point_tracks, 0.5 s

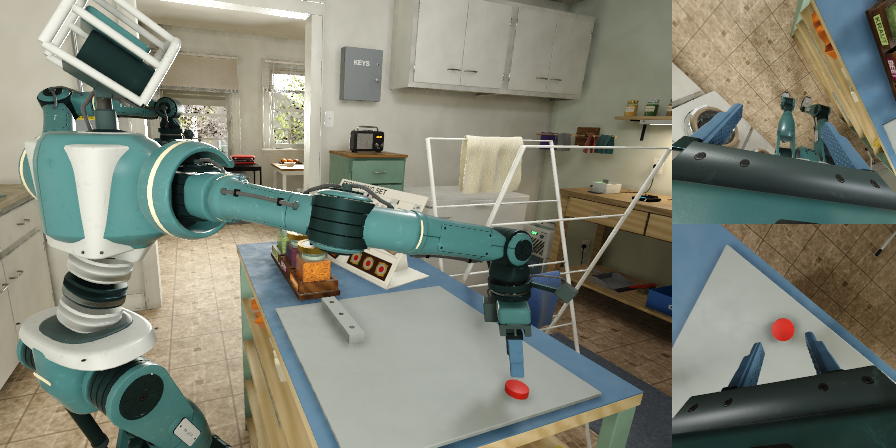R 318 239 682, 15 97 19, -32 23 -92, 58. L -498 -139 1182, -3 97 25, 87 15 -46, 110. Base. Camera 469, 3 -97 -25
0: (509.4, 294.6, 0.659)
1: (511.5, 346.0, 0.718)
2: (516.3, 370.4, 0.646)
10: (170.5, 138.0, 1.151)
11: (188.1, 179.9, 1.152)
12: (159.6, 175.8, 1.212)
base: (0.000, 0.000, 0.000)

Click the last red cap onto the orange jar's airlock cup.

0: (510.7, 306.3, 0.661)
1: (513.3, 356.8, 0.719)
2: (518.1, 382.2, 0.648)
10: (170.5, 138.1, 1.152)
11: (188.1, 179.9, 1.152)
12: (159.6, 175.9, 1.212)
